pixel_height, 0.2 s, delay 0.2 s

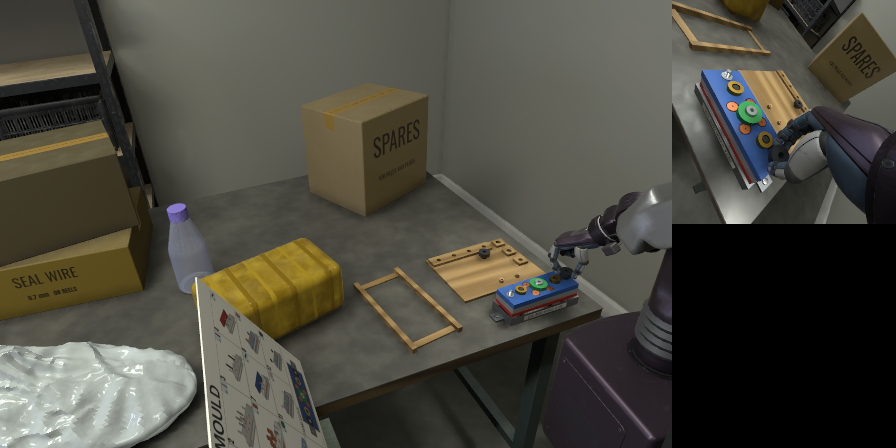R 458 666 842, 0 100 0, -71 0 71, 18, tips 12 20 104, 21 49 105, 6 52 105, -8 34 52, -17 33 47. Base. Camera 741, -4 52 85, 100 7 0

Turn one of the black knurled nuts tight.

R563270075500532499485t505533486i496486494m498481491r500500497l500500497 B500500500
